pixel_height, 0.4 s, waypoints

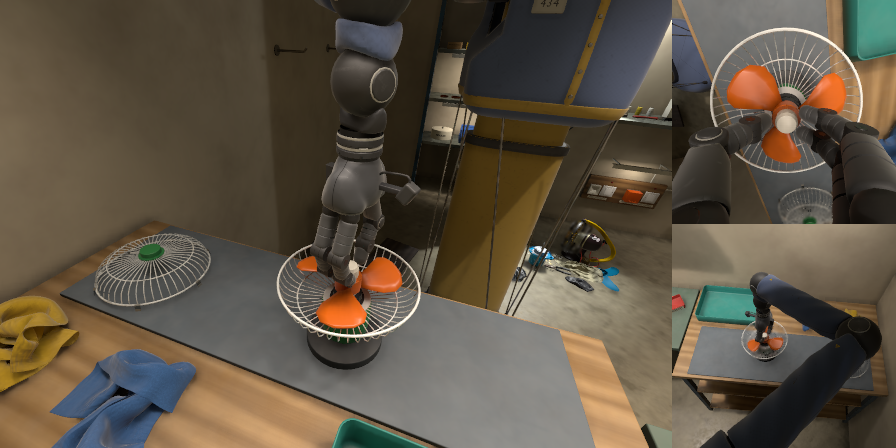R 37 306 396, 1 100 1, -59 1 -81, 33, tips 0 -27 177, 15 29 178, -15 28 178. Base. Camera 490, 2 51 86, 100 -4 0

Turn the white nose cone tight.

R348261182499460500501t500499500i500498500m500500500 B500500500
